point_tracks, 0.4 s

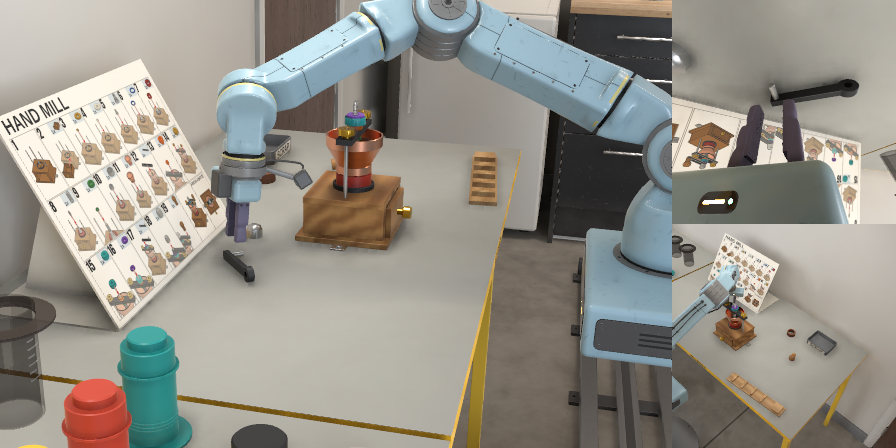R -145 13 1413, -9 96 26, 46 27 -85, 24. Base. Camera 1312, 2 -94 -35
0: (242.8, 153.0, 1.382)
1: (232.6, 227.9, 1.431)
2: (243.4, 236.0, 1.394)
base: (0.000, 0.000, 0.000)

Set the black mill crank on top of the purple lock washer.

0: (242.7, 171.1, 1.398)
1: (235.4, 247.1, 1.436)
2: (240.2, 250.9, 1.419)
